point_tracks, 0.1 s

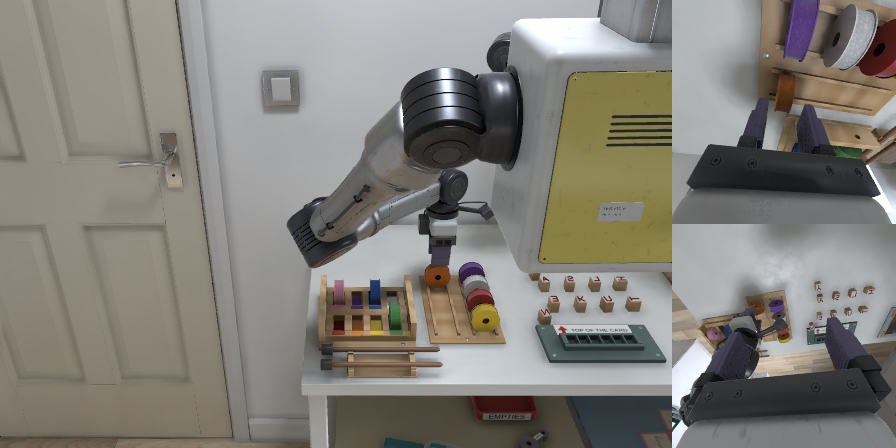R 344 -189 1350, 1 87 49, 100 -1 -1, 94. L 225 66 1388, 1 87 49, -1 49 -87, 38. Base. Camera 824, -1 -87 -49
0: (502.9, 78.7, 1.292)
1: (469.6, 134.5, 1.351)
2: (523.3, 133.8, 1.349)
10: (441.6, 204.5, 1.330)
11: (439.6, 260.2, 1.363)
12: (436.2, 246.3, 1.413)
base: (0.000, 0.000, 0.000)

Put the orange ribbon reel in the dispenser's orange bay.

0: (502.9, 78.7, 1.292)
1: (469.6, 134.4, 1.351)
2: (523.3, 133.8, 1.349)
10: (441.4, 206.8, 1.332)
11: (439.4, 262.4, 1.365)
12: (436.0, 248.4, 1.416)
